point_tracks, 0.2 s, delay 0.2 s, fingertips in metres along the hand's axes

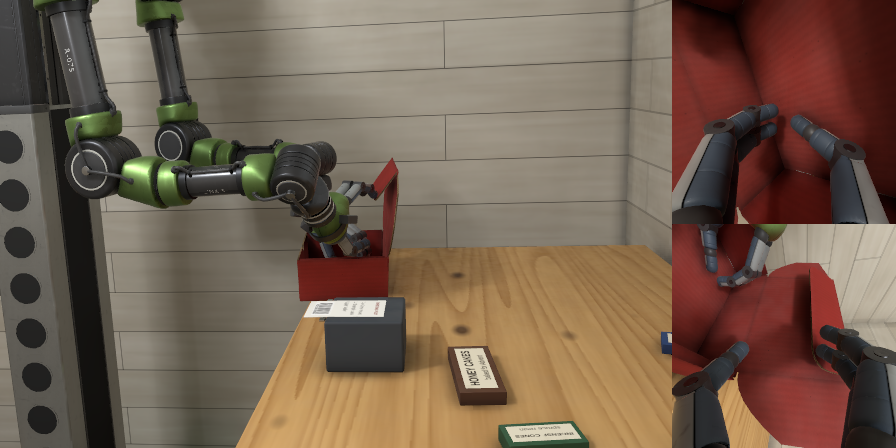R 54 -12 1376, 55 -1 84, 4 -100 -5, 77, tips 0 -49 146, 12 47 146, -12 44 147. L 43 83 1536, 59 79 -19, -61 59 52, 13, tips 0 16 146, 12 -15 146, -12 -14 146. Base. Camera 1187, -4 -98 -19
0: (328.4, 217.2, 1.276)
1: (362.9, 242.5, 1.378)
2: (365.3, 190.7, 1.374)
3 thumb: (0.000, -0.049, 0.146)
4 index: (0.012, 0.047, 0.146)
5 middle: (-0.012, 0.044, 0.147)
10: (321.9, 217.6, 1.559)
11: (350.6, 267.3, 1.545)
12: (360.7, 258.3, 1.527)
13 thumb: (0.000, 0.016, 0.146)
14 index: (0.012, -0.015, 0.146)
15 middle: (-0.012, -0.014, 0.146)
base: (0.000, 0.000, 0.000)

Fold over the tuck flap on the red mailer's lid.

0: (327.5, 215.7, 1.276)
1: (362.6, 240.0, 1.377)
2: (364.2, 190.8, 1.374)
3 thumb: (0.000, -0.045, 0.146)
4 index: (0.012, 0.044, 0.146)
5 middle: (-0.012, 0.039, 0.147)
10: (321.2, 222.3, 1.561)
11: (345.0, 276.0, 1.555)
12: (363.8, 259.9, 1.523)
13 thumb: (0.000, 0.044, 0.150)
14 index: (0.012, -0.014, 0.147)
